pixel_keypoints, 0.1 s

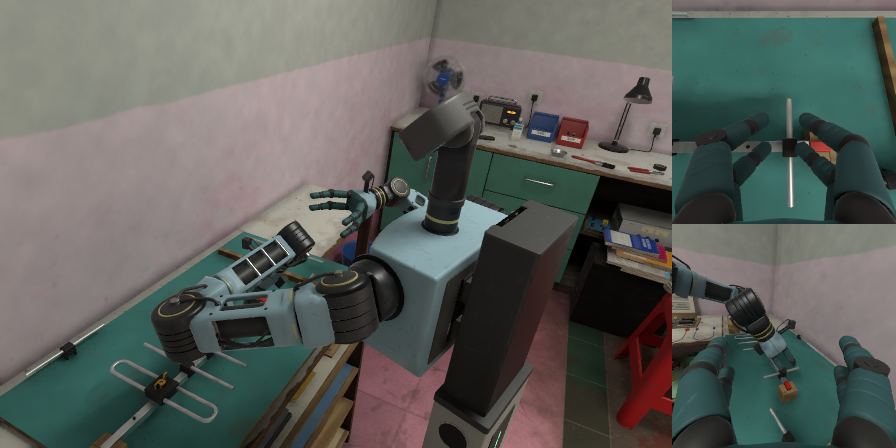R -16 -24 1164, -79 29 -54, -60 -52 61, 112, tips 19 -66 131, 19 66 131, -19 66 131, -19 -66 131. L -214 164 1136, -57 58 59, 45 -39 81, 30, tips 19 23 131, 19 -23 131, -19 -22 131, -19 21 131. Base. Camera 804, 9 -88 -47

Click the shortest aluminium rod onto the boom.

R529465499509505499478465499i500500500m500500500 L432569491415599493401617487t500501500i500500500m500498500r500501500 B500500500
